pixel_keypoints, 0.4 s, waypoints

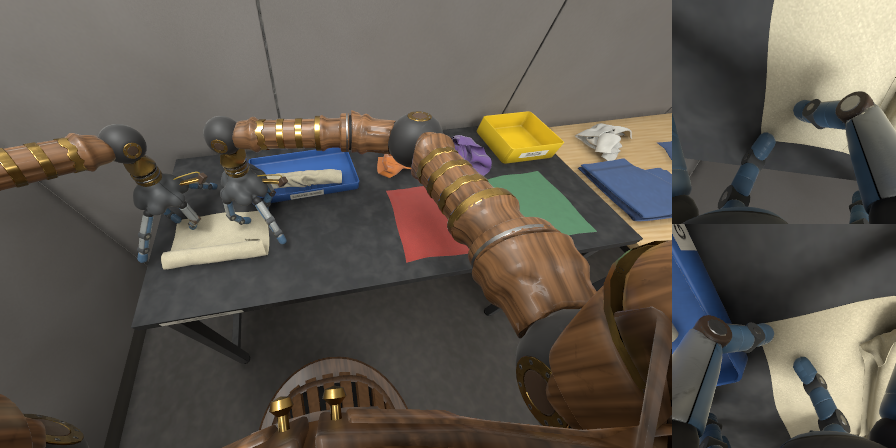R -249 -32 806, 0 58 81, -74 55 -39, 39, tips 0 -29 179, 146 0 157, 0 29 179, -144 0 160. L -460 -6 788, 0 59 81, 92 33 -23, 37, tips 0 28 178, 146 0 158, 0 -29 178, -145 0 158. Base. Head -10 54. Camera 654, 0 -58 -81

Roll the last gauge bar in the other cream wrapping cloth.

R408444502425479498412490504t500507500i500500500m500494500r497500497 L329457503353498507346494498t500487494i487500510m500519491r513500511 B500500500
